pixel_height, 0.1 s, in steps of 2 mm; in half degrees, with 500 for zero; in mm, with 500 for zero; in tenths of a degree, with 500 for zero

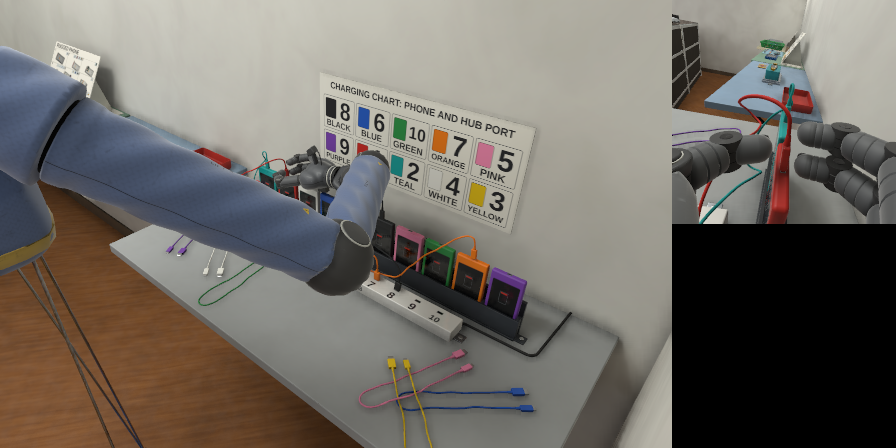R -141 633 1262, -74 22 64, 63 -12 77, 19, tips 0 -22 159, 15 20 160, -15 20 160. Base. Camera 1661, 0 54 84, 100 -1 0

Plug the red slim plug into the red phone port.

R284168516500500500501t500500500i500500500m500500500 B500500500
